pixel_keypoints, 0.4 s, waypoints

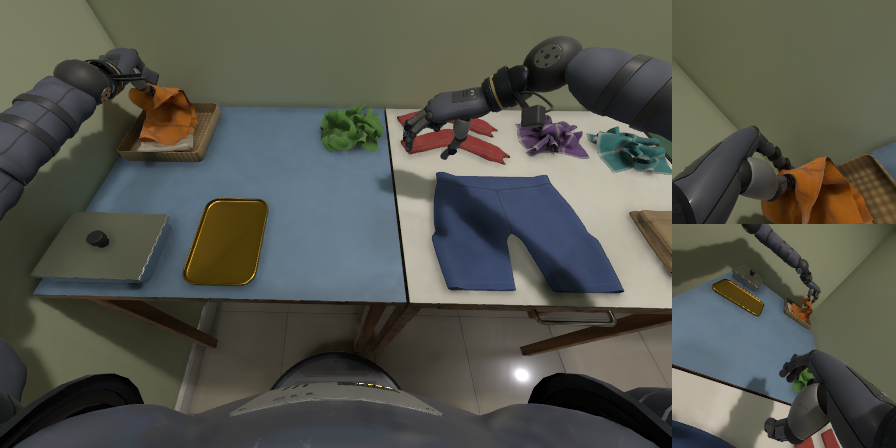R 191 -157 569, -13 50 85, -96 -29 2, 60, tips 15 9 124, 24 84 125, 7 84 126, -10 40 66, -21 39 59. L -461 -345 680, -8 4 100, 14 99 -3, 0, tips 13 -35 125, 21 -48 125, 8 -50 126, -10 -43 56, -22 -42 51. Base. Head 0 57. Camera 516, 0 -54 -84

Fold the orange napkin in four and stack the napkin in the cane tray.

R619309500t500500500m500500500r500500500l501500499 L294264571326305560324294558t504472489i499513495m496512493r500500500l500500500 B500500500
